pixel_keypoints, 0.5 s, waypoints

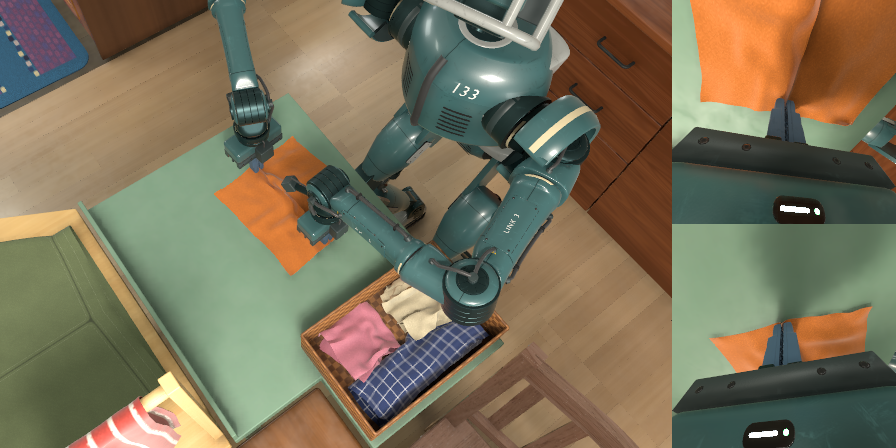R -168 -125 1371, -5 42 91, 74 -60 32, 2. L -21 24 1309, -4 42 91, 74 -60 31, 2. Base. Camera 1212, 4 -42 -91

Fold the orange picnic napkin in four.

R412352476414403479420396478 L489470474491506476485513477
